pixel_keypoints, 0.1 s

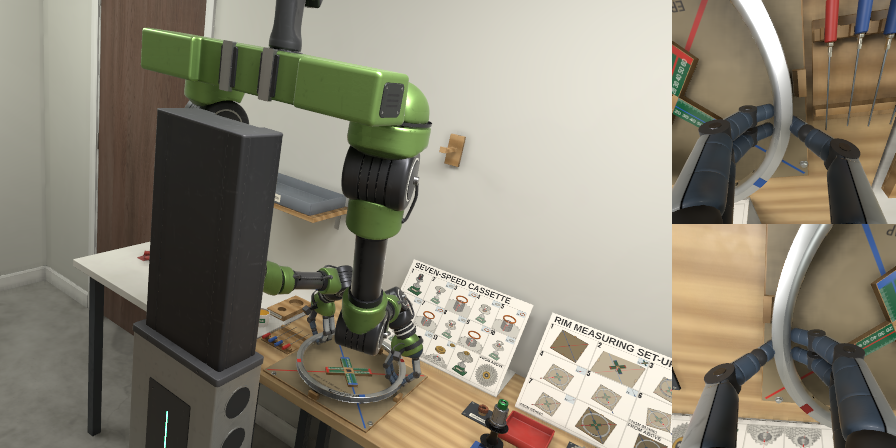R 183 448 1549, -15 94 31, -90 -26 35, 10, tips 0 -13 144, 12 15 146, -12 14 146. L -56 356 1705, -15 94 31, -66 -32 67, 10, tips 0 10 144, 12 -18 146, -12 -18 146. Base. Camera 914, 16 -94 -31

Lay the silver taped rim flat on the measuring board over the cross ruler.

R570676501566732502559728499t500512495i500487495m500487495 L487615501479663499483668503t500489495i500511496m500510496 B500500500
